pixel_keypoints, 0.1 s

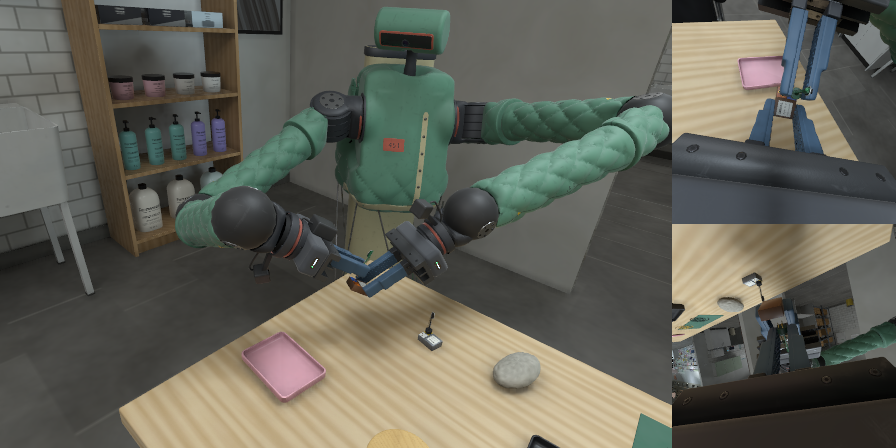R 37 69 672, 79 37 49, -31 -44 84, 10. L 53 99 686, -83 56 -2, -31 -44 84, 24. Camera 499, 6 -89 -44

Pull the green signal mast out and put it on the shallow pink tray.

R454519490518562497514553485 L589527500528582486533592515
